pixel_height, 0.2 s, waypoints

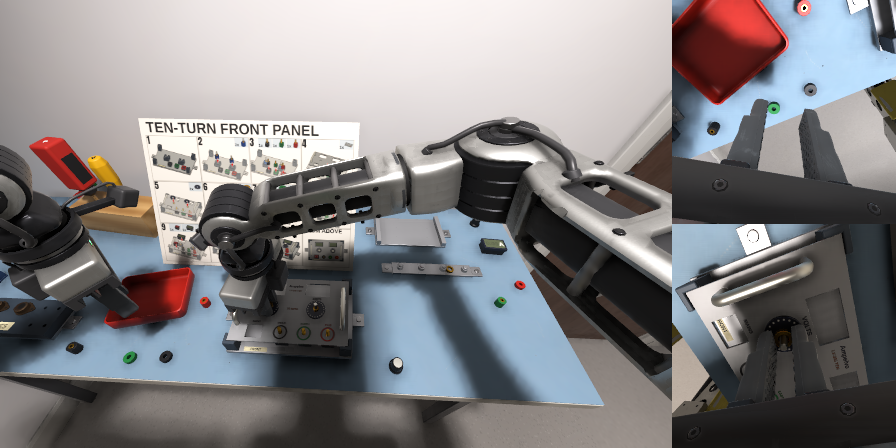R -119 415 213, 0 100 0, 16 0 99, 15. L -311 341 180, 0 100 0, 76 0 -65, 28. Base. Head 0 46. Camera 473, 0 72 70, 100 0 0

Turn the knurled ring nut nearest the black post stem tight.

R267302058500547500495 L120299132500500500500 B500500500
